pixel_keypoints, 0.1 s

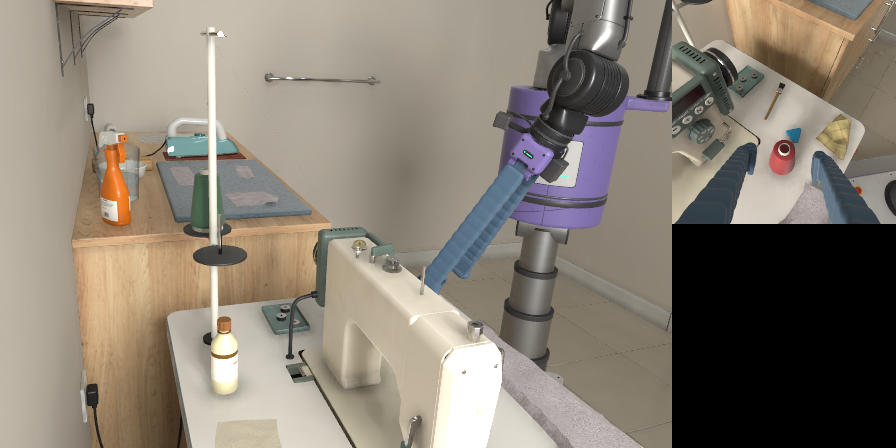R 210 94 1052, -40 74 55, 63 -21 75, 96. Camera 550, 5 -95 -31

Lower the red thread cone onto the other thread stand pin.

R632524518586603521612580512
